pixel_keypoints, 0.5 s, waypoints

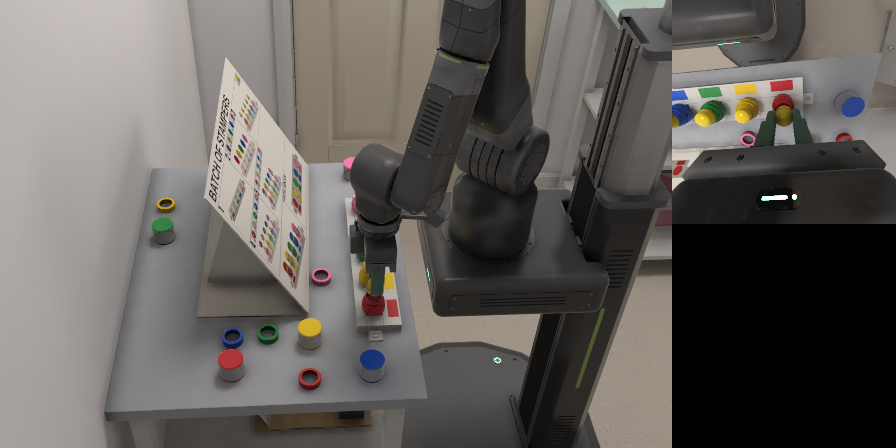R 66 94 1304, 0 75 66, 5 66 -75, 23. Base. Camera 1013, 0 -75 -66

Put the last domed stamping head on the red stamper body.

R541503500537573498539596501 B500500500
